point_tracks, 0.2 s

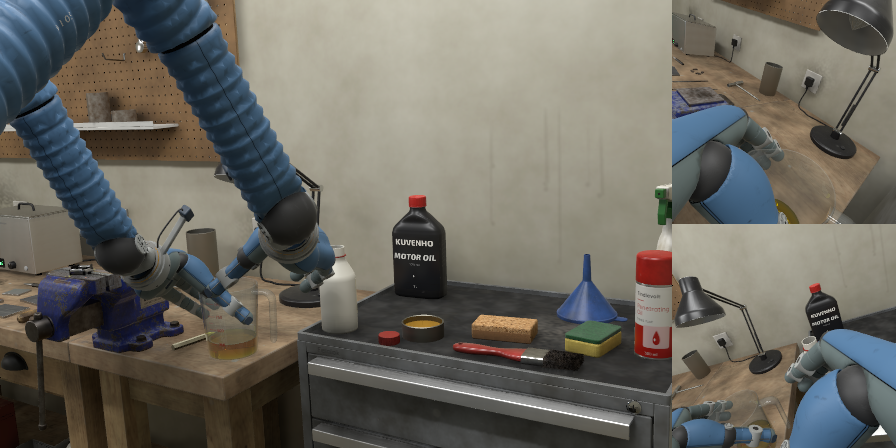R -139 90 1354, -55 53 64, 67 -18 72, 154, tips 26 -17 196, 37 167 198, 7 168 200, -22 168 194. L -217 162 1546, 70 57 43, 43 15 -89, 150, tips 26 13 198, 37 -163 199, 7 -163 200, -22 -164 194. Camera 490, -6 -98 -19
0: (291.6, 238.5, 1.277)
1: (218.5, 285.4, 1.291)
2: (291.3, 263.1, 1.416)
3: (0.026, -0.017, 0.196)
4: (0.037, 0.167, 0.198)
5: (0.007, 0.168, 0.200)
6: (-0.022, 0.168, 0.194)
10: (180.9, 270.6, 1.494)
11: (240.9, 313.6, 1.470)
12: (215.3, 293.3, 1.622)
13: (0.026, 0.013, 0.198)
14: (0.037, -0.163, 0.199)
15: (0.007, -0.163, 0.200)
16: (-0.022, -0.164, 0.194)

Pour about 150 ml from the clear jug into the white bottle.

0: (291.2, 238.8, 1.278)
1: (218.2, 285.7, 1.292)
2: (290.9, 263.4, 1.418)
4: (0.037, 0.167, 0.199)
10: (180.0, 267.7, 1.492)
11: (240.1, 310.7, 1.467)
12: (214.5, 290.7, 1.619)
13: (0.027, 0.013, 0.198)
14: (0.037, -0.163, 0.200)
16: (-0.022, -0.163, 0.193)
